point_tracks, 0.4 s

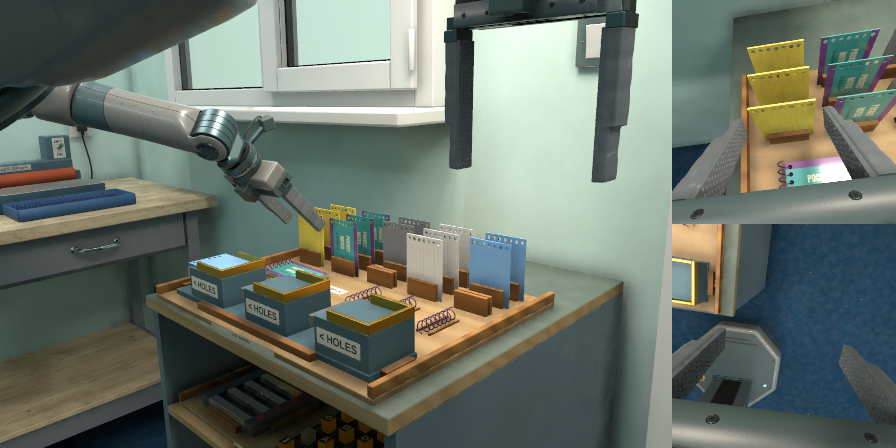R 170 -57 530, 3 97 22, 69 14 -71, 128. L -68 -9 1169, 54 55 64, 69 15 -71, 87. Base. Camera 360, -3 -97 -23
0: (531.1, 18.9, 0.503)
1: (456.0, 154.7, 0.583)
2: (609.0, 165.9, 0.478)
10: (263.0, 182.6, 1.092)
11: (318.6, 222.6, 1.131)
12: (283.7, 214.9, 1.206)
base: (0.000, 0.000, 0.000)

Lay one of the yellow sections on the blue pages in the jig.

0: (531.1, 18.8, 0.503)
1: (455.9, 154.6, 0.583)
2: (608.9, 166.0, 0.477)
10: (266.9, 187.6, 1.099)
11: (322.1, 226.7, 1.138)
12: (287.1, 218.7, 1.213)
